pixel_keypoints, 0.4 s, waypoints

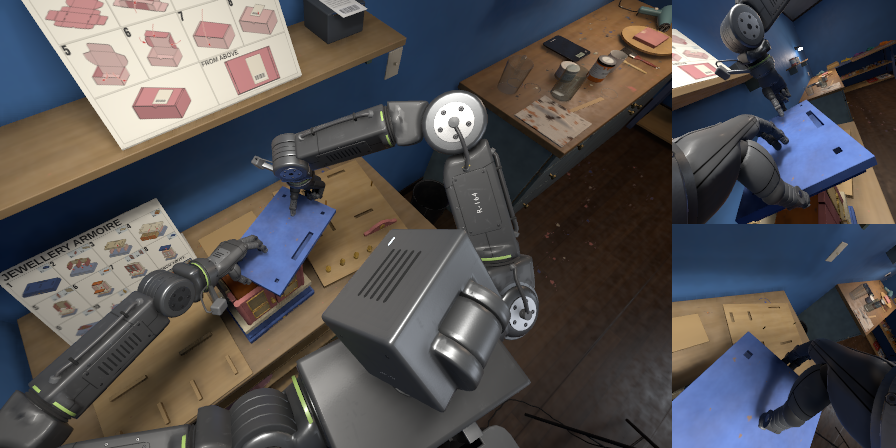R -85 -49 813, -17 75 64, 44 -52 73, 64, tips 12 1 104, 20 78 105, 5 78 105, -8 34 55, -18 32 50. L -177 87 727, 36 32 87, -34 92 -19, 62, tips 12 1 104, 20 -73 106, 5 -74 105, -8 -33 55, -18 -33 50. Base. Camera 1069, 4 -53 -85

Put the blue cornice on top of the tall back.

R457438503439504513458488494t500500500i499478499m499480498r500500500l500500500 L348538538382583529399545518t504464495i500500500m500501500r500500500l500500500 B500500500
